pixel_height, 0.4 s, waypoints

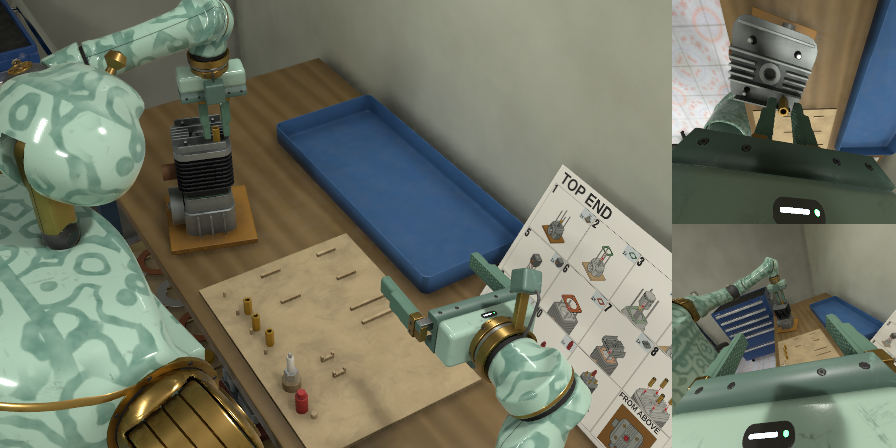R 110 720 770, -44 7 90, 90 9 43, 110. L -215 880 1319, 0 100 0, 96 0 27, 22. Base. Camera 1109, 0 64 77, 100 1 0

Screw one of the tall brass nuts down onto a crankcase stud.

R434275389 L215128229500391500500 B500500500
